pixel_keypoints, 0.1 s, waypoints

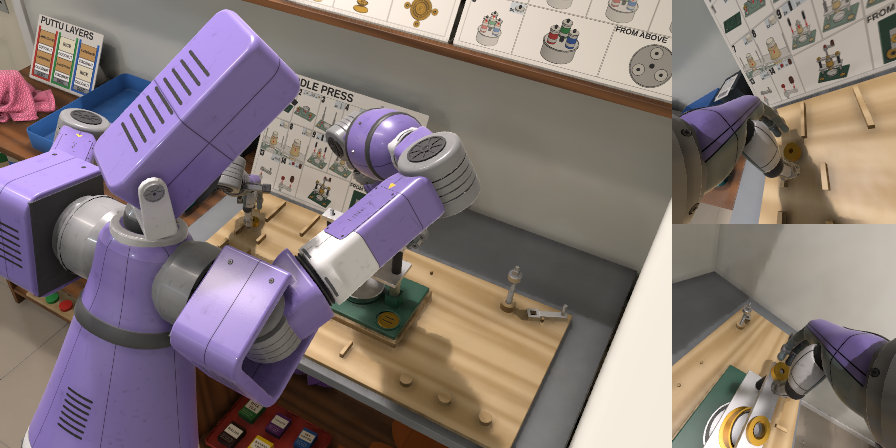R 122 22 1311, -1 76 65, 86 34 -39, 34, tips 15 22 124, 24 71 125, 6 71 125, -10 41 65. L -197 -26 1640, 0 76 65, -13 65 -75, 54, tips 15 -12 125, 23 -81 126, 7 -81 126, -10 -41 66. Base. Camera 1100, 1 -76 -65

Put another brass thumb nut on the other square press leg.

R568440500551508499574522501t500500500i500500500m500500500r500500500 L412422500413496502420470498t500500500i500500500m500500500r500500500 B500500500
